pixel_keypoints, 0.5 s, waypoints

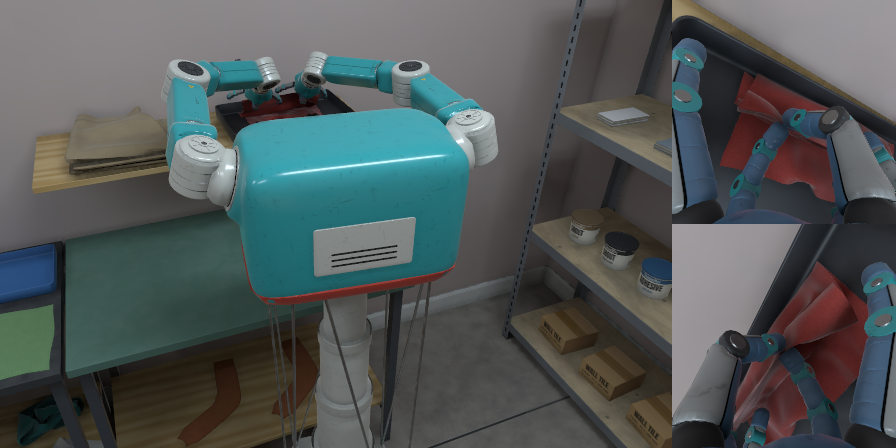R -108 -406 1764, -28 11 96, -2 99 -12, 0, tips 0 -8 121, 75 0 122, 0 4 118, -75 0 122. L -246 -377 1713, -27 11 96, 2 -99 12, 0, tips 0 8 121, 75 0 122, 0 -4 119, -75 0 122. Base. Camera 1858, 0 -83 -55

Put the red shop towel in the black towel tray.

R471290495467313497468321495t500512492i501500500m500486491r500500500 L422298496420321497421330495t500487492i500500500m500514490r499500499 B500500500
